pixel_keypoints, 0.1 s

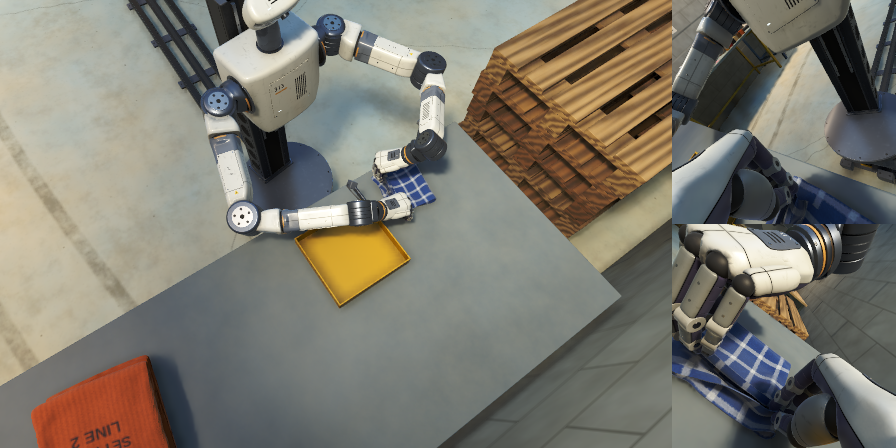R 206 -46 1312, 30 25 92, 85 -50 -14, 0, tips 15 41 124, 23 51 126, 4 44 124, -12 47 122, -28 49 109. L 153 -174 1348, -9 40 91, 99 12 4, 0, tips 12 -43 124, 21 -45 124, 4 -48 126, -13 -47 122, -27 -49 109. Base. Camera 2006, 2 -40 -91

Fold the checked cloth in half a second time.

R557460500t502517493i497488495m500499499r500501500l500500500 L551391500548422500542421500t505484494i499505498m501507497r500500500l500500500
